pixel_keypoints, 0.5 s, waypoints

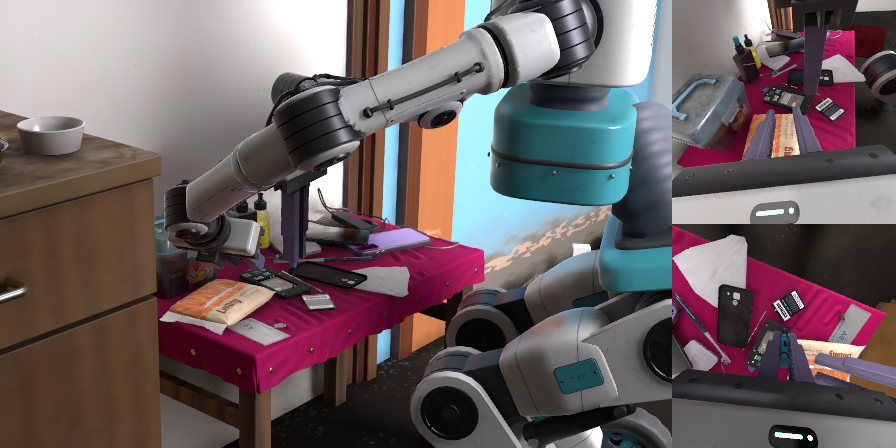R -67 45 1807, -2 95 32, -47 27 -84, 13. L -141 58 1763, 24 29 93, 95 12 -28, 30. Base. Camera 706, 2 -95 -32

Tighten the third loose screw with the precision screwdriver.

R458443502461546499454551505 L385521500 B500500500
